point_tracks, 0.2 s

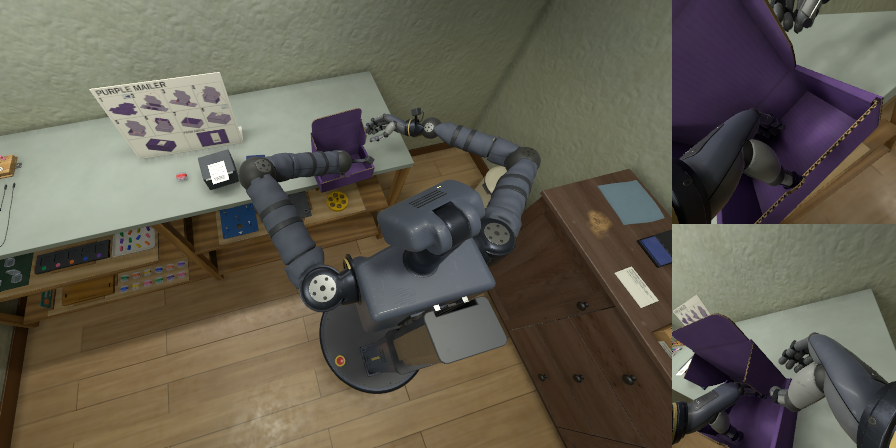R 131 -342 1148, -85 45 28, -32 -85 42, 37, tips 15 21 124, 21 73 126, 4 73 125, -13 73 121, -28 75 109. L 16 -212 1209, -2 44 90, 11 89 -43, 78, tips 15 -3 126, 21 -97 126, 4 -96 125, -13 -99 122, -28 -99 105. Base. Camera 1810, 2 -44 -90
0: (398.0, 115.4, 1.114)
1: (372.1, 138.4, 1.136)
2: (366.7, 127.5, 1.160)
3: (0.015, 0.021, 0.124)
4: (0.021, 0.073, 0.126)
5: (0.004, 0.073, 0.125)
6: (-0.013, 0.073, 0.121)
7: (-0.028, 0.075, 0.109)
10: (340.0, 150.5, 1.101)
11: (340.5, 180.3, 1.188)
12: (337.7, 160.2, 1.231)
13: (0.015, -0.003, 0.126)
14: (0.021, -0.097, 0.126)
15: (0.004, -0.096, 0.125)
16: (-0.013, -0.099, 0.122)
17: (-0.028, -0.099, 0.105)
base: (0.000, 0.000, 0.000)

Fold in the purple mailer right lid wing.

0: (397.8, 115.3, 1.115)
1: (371.9, 138.3, 1.137)
2: (366.5, 127.4, 1.161)
10: (339.8, 152.5, 1.108)
11: (340.4, 182.9, 1.193)
12: (337.3, 161.1, 1.239)
13: (0.015, 0.003, 0.125)
14: (0.020, -0.097, 0.126)
15: (0.004, -0.098, 0.125)
17: (-0.028, -0.100, 0.105)
